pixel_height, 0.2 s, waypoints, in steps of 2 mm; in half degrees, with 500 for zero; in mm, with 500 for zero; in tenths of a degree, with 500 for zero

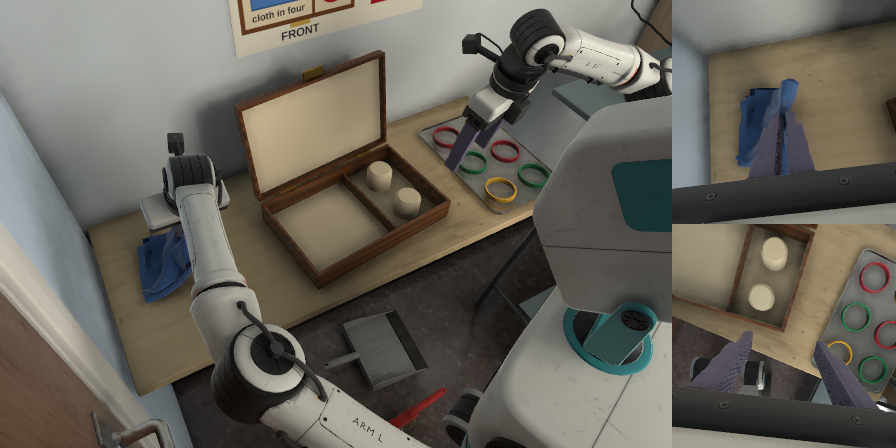R 258 640 706, -15 98 15, 72 0 69, 82. L -271 736 593, -30 88 36, 86 9 50, 7. Base. Camera 1652, 2 77 64, 100 -2 0

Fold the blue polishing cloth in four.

R467150506 L179225480499497499498 B500500500
